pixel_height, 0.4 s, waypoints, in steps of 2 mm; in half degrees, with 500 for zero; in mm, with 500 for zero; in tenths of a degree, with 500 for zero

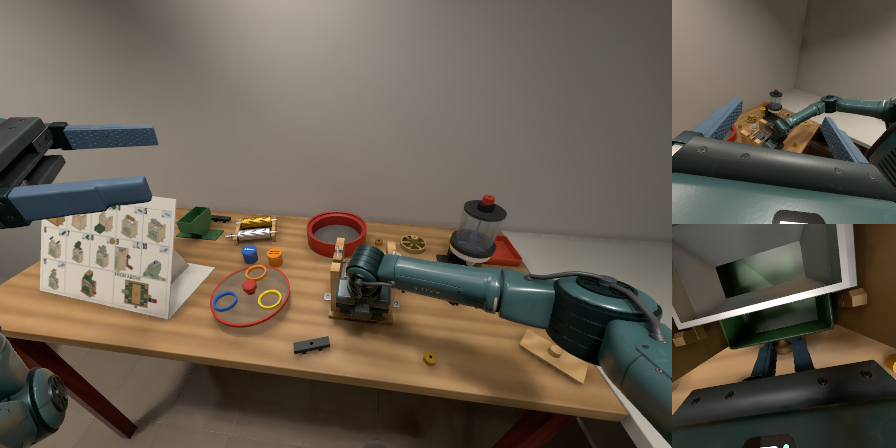R 59 522 391, 2 97 23, 99 1 -14, 21. L -190 84 239, 90 7 44, 43 12 -90, 110. Base. Camera 1437, 0 55 83, 100 0 0

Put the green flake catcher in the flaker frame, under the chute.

R360312457501500500521 L138158676500500500500 B500500500
